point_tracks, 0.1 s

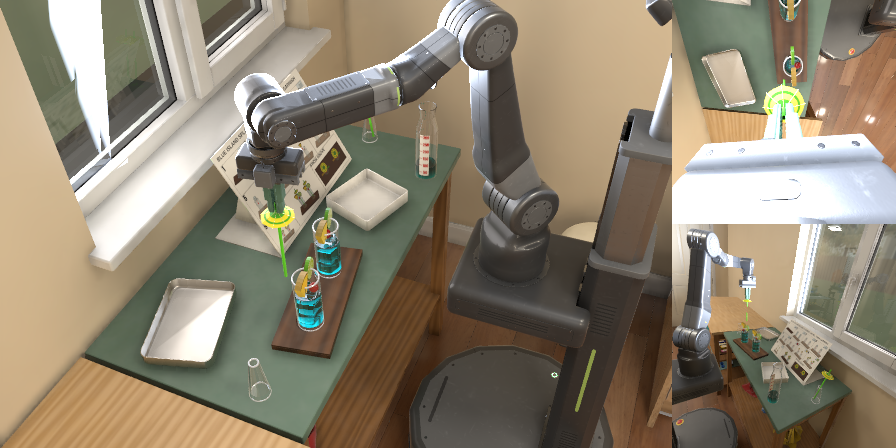R -110 -35 1308, 5 73 68, 97 13 -21, 5. Base. Camera 1220, -6 -74 -67
0: (268.0, 151.8, 1.226)
1: (268.8, 202.9, 1.311)
2: (281.8, 204.6, 1.306)
base: (0.000, 0.000, 0.000)

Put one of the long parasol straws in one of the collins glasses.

0: (274.5, 141.8, 1.243)
1: (275.8, 193.3, 1.327)
2: (288.3, 194.8, 1.322)
